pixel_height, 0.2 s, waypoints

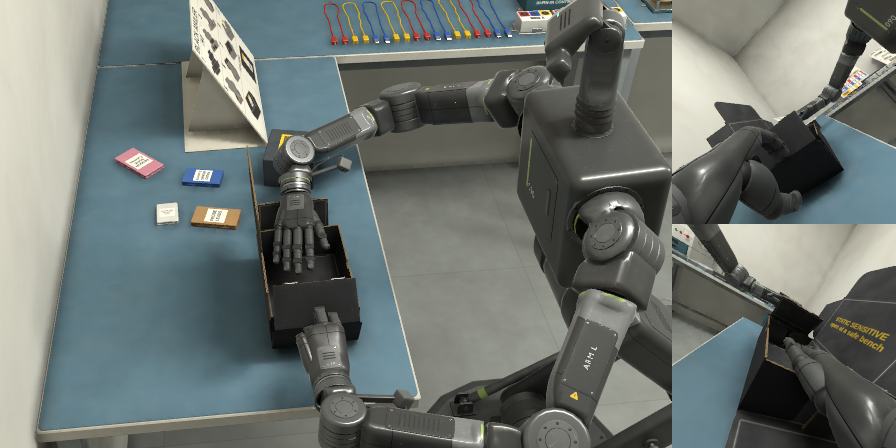R -34 1163 1272, 16 89 -43, -7 -42 -90, 28, tips 55 104 74, 26 141 101, 4 153 102, -17 145 98, -39 121 87. L -2 1103 1008, -14 68 72, 13 73 -67, 50, tips 15 -15 124, 24 -79 125, 6 -79 125, -10 -40 66, -21 -39 60. Base. Camera 1175, 1 64 77, 100 -1 0

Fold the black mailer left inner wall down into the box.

R311265003498499496501t500500501i500503497m500500501r499499501l499502497 L321319085492500499498t500500500i500501500m501501500r499500500l500500500 B500500500
